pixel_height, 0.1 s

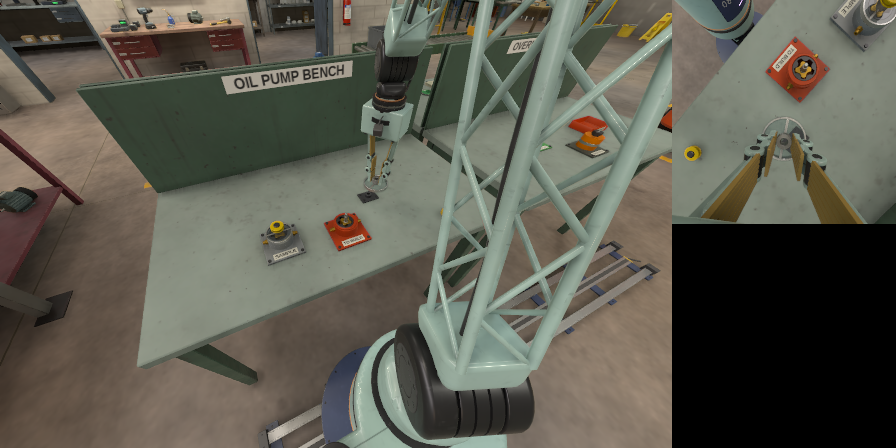R 145 487 647, 1 100 1, -84 0 54, 28. Base. Camera 636, 0 76 66, 100 0 0

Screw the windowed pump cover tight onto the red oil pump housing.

R369180149499480501490
